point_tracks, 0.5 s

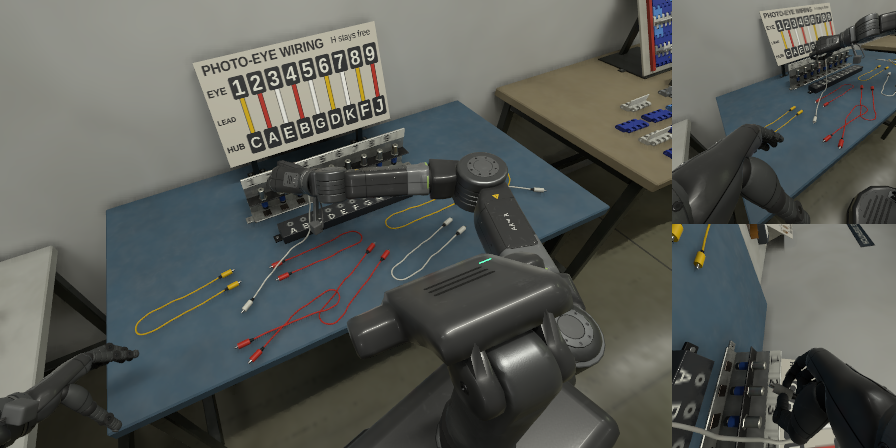R -133 -106 953, -10 -11 99, -98 -14 -12, 2, tips 18 35 106, 18 57 107, 6 45 63, -10 43 55, -22 42 51. L -370 283 614, 52 51 69, 16 73 -67, 96, tips 15 12 123, 21 -106 124, 4 -106 125, -13 -107 122, -28 -104 102. Base. Camera 785, -6 -67 -74
0: (283.6, 183.5, 0.835)
1: (289.4, 184.3, 0.955)
2: (281.4, 183.1, 0.952)
3: (0.018, 0.035, 0.106)
4: (0.018, 0.057, 0.107)
5: (0.006, 0.045, 0.063)
6: (-0.010, 0.043, 0.055)
7: (-0.022, 0.042, 0.051)
10: (47.3, 370.9, 0.532)
11: (113.2, 423.5, 0.576)
12: (129.2, 353.9, 0.653)
13: (0.015, 0.012, 0.123)
14: (0.021, -0.106, 0.124)
15: (0.004, -0.106, 0.125)
16: (-0.013, -0.107, 0.122)
17: (-0.028, -0.104, 0.102)
base: (0.000, 0.000, 0.000)

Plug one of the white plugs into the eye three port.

0: (299.4, 174.4, 0.906)
1: (296.6, 164.2, 1.016)
2: (289.6, 165.4, 1.013)
3: (0.021, 0.052, 0.096)
4: (0.022, 0.040, 0.095)
6: (-0.011, 0.043, 0.055)
10: (47.7, 370.5, 0.532)
11: (113.5, 423.1, 0.576)
12: (129.4, 353.7, 0.653)
